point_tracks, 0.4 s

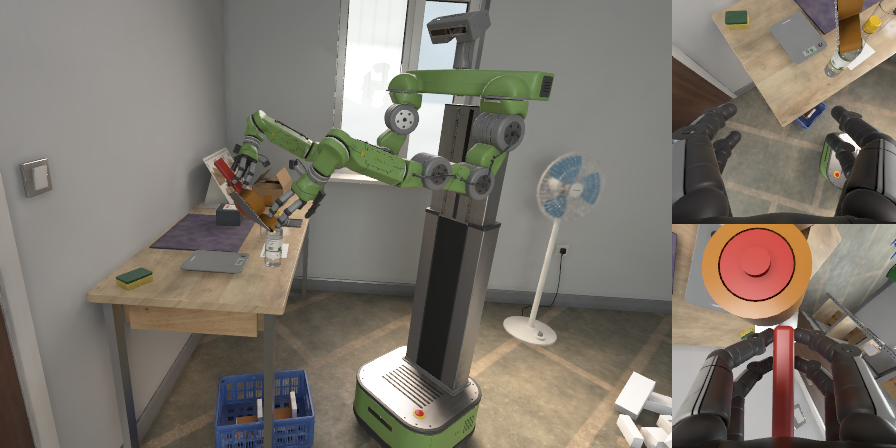R -346 -138 1385, -25 92 -29, 61 -8 -79, 15, tips 19 -15 146, 18 16 146, -18 15 146, -18 -16 146. L -129 -27 1126, -52 64 57, 58 -22 78, 104, tips 18 60 147, 18 -60 147, -18 -61 147, -18 60 146. Base. Camera 657, 6 -94 -33
0: (246.8, 153.4, 1.420)
1: (233.7, 184.2, 1.399)
2: (237.9, 182.6, 1.371)
3: (0.019, -0.015, 0.146)
4: (0.018, 0.016, 0.146)
5: (-0.018, 0.015, 0.146)
6: (-0.018, -0.016, 0.146)
10: (309.9, 184.2, 1.058)
11: (303.7, 209.3, 1.175)
12: (274.2, 218.3, 1.078)
13: (0.018, 0.060, 0.147)
14: (0.018, -0.060, 0.147)
15: (-0.018, -0.061, 0.147)
16: (-0.018, 0.060, 0.146)
base: (0.000, 0.000, 0.000)

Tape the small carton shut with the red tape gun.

0: (246.3, 153.4, 1.418)
1: (234.3, 184.0, 1.392)
2: (236.8, 183.1, 1.376)
3: (0.019, 0.011, 0.133)
4: (0.018, -0.017, 0.127)
5: (-0.018, -0.016, 0.130)
6: (-0.018, 0.017, 0.127)
10: (309.4, 184.7, 1.057)
11: (303.3, 209.7, 1.174)
12: (273.7, 218.8, 1.076)
13: (0.018, 0.060, 0.146)
14: (0.018, -0.061, 0.147)
16: (-0.018, 0.060, 0.147)
base: (-0.027, -0.011, 0.000)
